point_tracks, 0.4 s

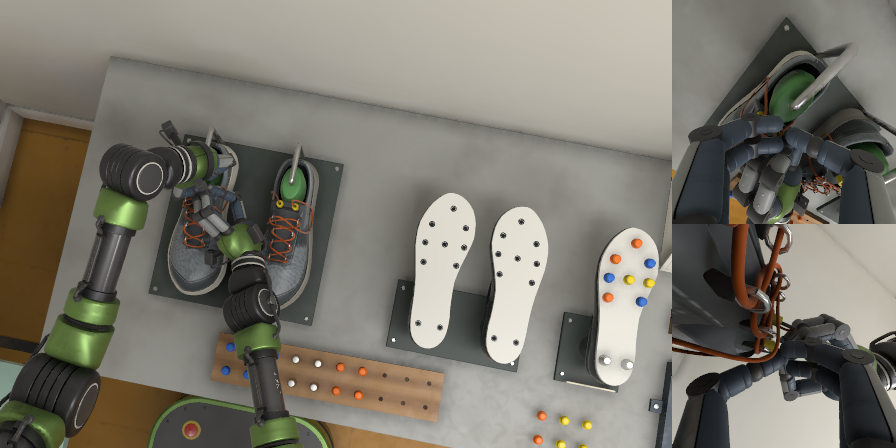R -228 -68 1336, -50 -86 -7, -41 31 -86, 0, tips 0 -9 129, 12 5 129, -12 9 130. L -232 -78 1339, 2 14 99, 89 -45 4, 2, tips 0 11 129, 12 -9 131, -12 -7 130. Base. Camera 1452, -1 -13 -99
0: (241.1, 243.0, 1.344)
1: (209.4, 183.3, 1.345)
2: (203.1, 186.3, 1.327)
3: (0.000, -0.009, 0.129)
4: (0.012, 0.005, 0.129)
5: (-0.012, 0.009, 0.130)
10: (190.3, 164.5, 1.220)
11: (210.1, 176.1, 1.340)
12: (199.0, 181.6, 1.339)
13: (0.000, 0.011, 0.129)
14: (0.012, -0.009, 0.131)
15: (-0.012, -0.007, 0.130)
base: (0.000, 0.000, 0.000)

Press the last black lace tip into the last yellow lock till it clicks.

0: (241.5, 242.7, 1.344)
1: (211.0, 182.5, 1.348)
2: (202.3, 186.6, 1.324)
3: (0.000, -0.013, 0.130)
4: (0.012, 0.014, 0.131)
5: (-0.012, 0.010, 0.130)
10: (190.6, 166.8, 1.228)
11: (212.1, 177.0, 1.348)
12: (196.5, 184.7, 1.346)
13: (0.000, 0.011, 0.130)
15: (-0.012, -0.025, 0.140)
